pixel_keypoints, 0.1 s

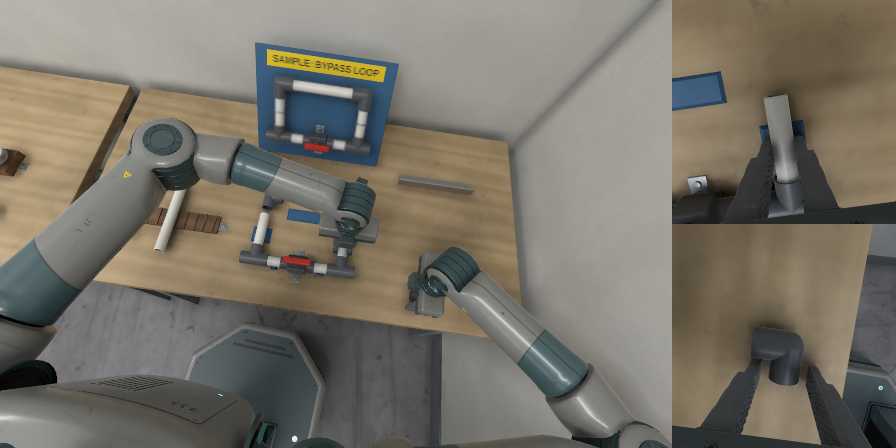R 195 183 805, -6 37 93, -17 91 -38, 52. L 20 59 838, -6 37 93, 99 15 1, 24. Base. Camera 819, 6 -37 -93

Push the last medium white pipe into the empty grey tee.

R590591500576595491574615509 L511508500518533500495529500 B500500500
